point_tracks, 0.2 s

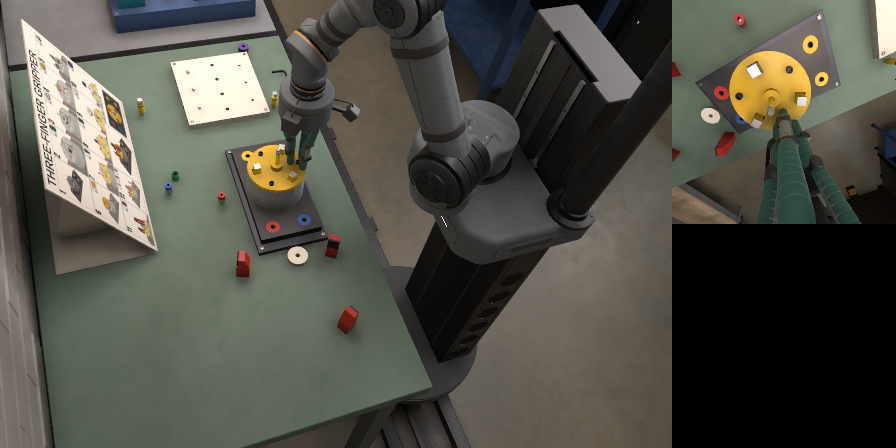R -77 -134 1327, -13 55 82, -58 -71 39, 17. Base. Camera 1138, 12 -56 -82
0: (302.8, 117.7, 1.228)
1: (302.8, 163.9, 1.320)
2: (292.7, 151.8, 1.334)
base: (0.000, 0.000, 0.000)

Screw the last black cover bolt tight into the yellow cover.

0: (302.8, 117.6, 1.228)
1: (305.8, 161.3, 1.324)
2: (289.7, 154.3, 1.329)
